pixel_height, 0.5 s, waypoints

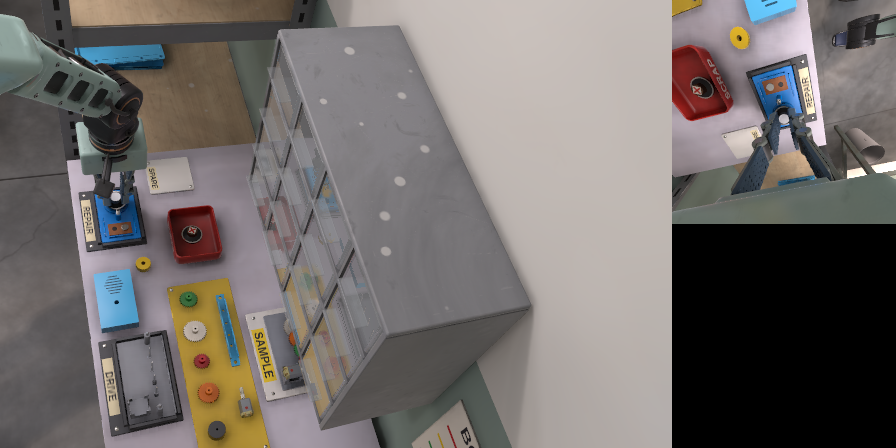R -153 1011 686, -3 99 12, -96 1 -29, 16. Base. Camera 1059, 19 81 55, 97 -22 0

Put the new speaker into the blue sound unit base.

R115195043500500500484 B500500500
